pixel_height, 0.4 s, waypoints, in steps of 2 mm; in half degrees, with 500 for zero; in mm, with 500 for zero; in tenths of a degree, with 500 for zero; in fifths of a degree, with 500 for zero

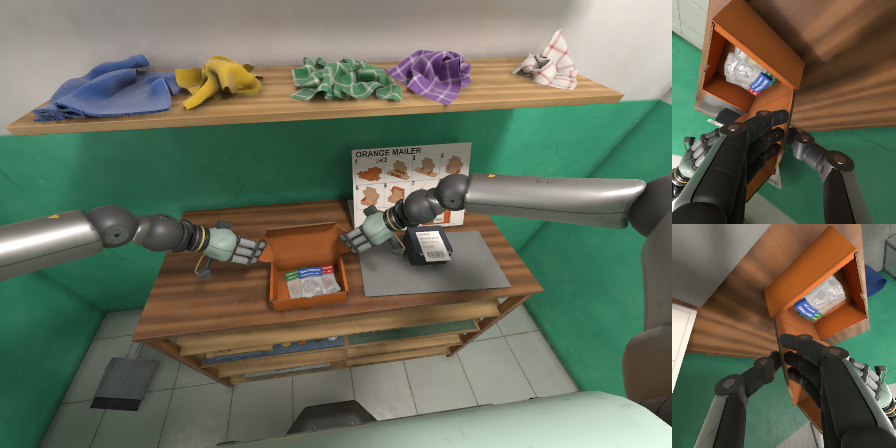R 40 556 438, -65 74 18, -46 -19 -86, 0, tips 0 -9 145, 23 4 145, 0 7 146, -23 9 147. L -218 550 403, 59 72 36, -68 20 70, 0, tips 0 9 144, 23 -3 145, 0 -7 146, -23 -10 147. Base. Head -7 48. Camera 1508, 0 74 67, 100 0 0

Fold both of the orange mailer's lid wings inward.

R344243476493551507500t500515493i500495498m500495498r500488495 L262251479494449491501t500487494i500504498m500506497r500510495 B500500500
